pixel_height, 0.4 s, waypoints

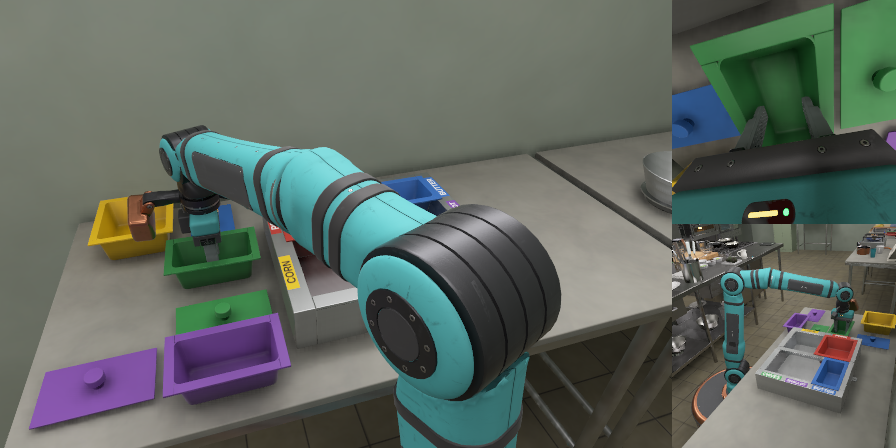R -247 542 673, 0 100 0, 26 0 -96, 49. Camera 585, -1 57 82, 100 1 0

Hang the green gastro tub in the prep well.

R210244074500500500510
